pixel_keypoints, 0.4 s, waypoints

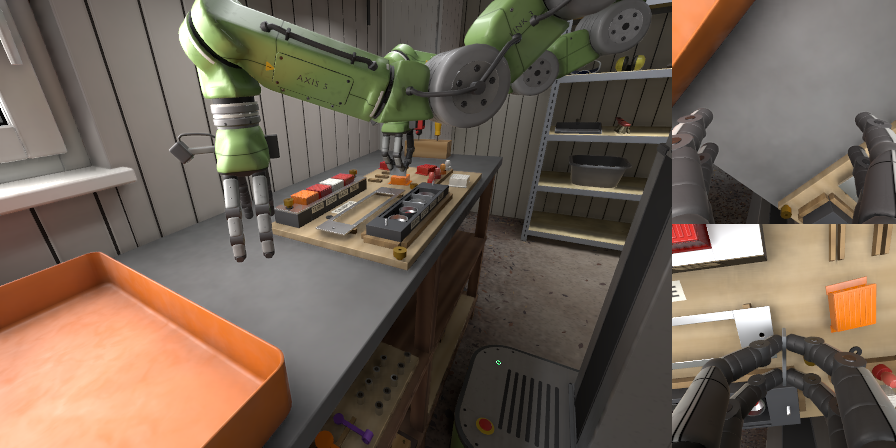R 175 -165 862, 7 91 41, 63 -36 69, 0, tips 18 -7 146, 18 8 146, -18 7 145, -18 -7 145. L -121 5 467, 6 91 41, -18 -39 90, 126, tips 18 74 147, 18 -74 147, -18 -74 147, -18 74 147. Base. Camera 1152, -6 -91 -40

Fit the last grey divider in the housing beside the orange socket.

R565357312563436321566432326t500511494i500483491m500485493r500515493 L406386500 B500500500
